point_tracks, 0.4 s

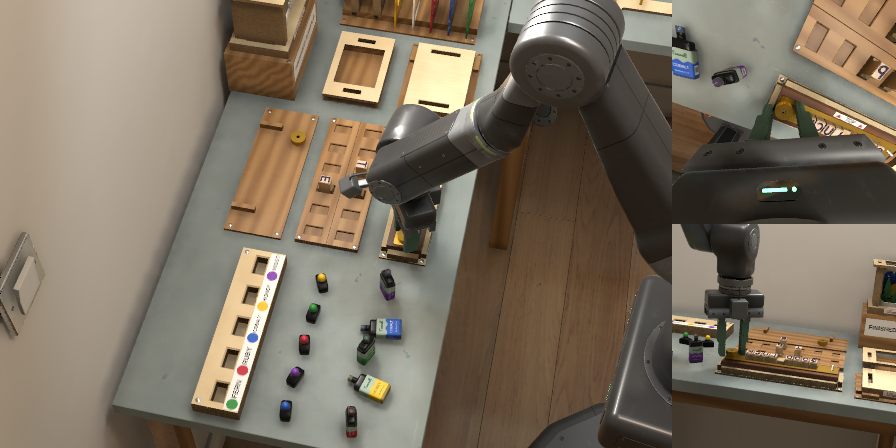R 106 15 1691, 2 58 81, -29 -78 56, 31. Camera 1432, -2 -58 -82
0: (407.9, 184.7, 1.594)
1: (410.6, 246.4, 1.677)
2: (399.4, 219.8, 1.706)

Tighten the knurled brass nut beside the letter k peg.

0: (407.8, 184.8, 1.593)
1: (421.1, 237.8, 1.686)
2: (389.0, 227.8, 1.697)
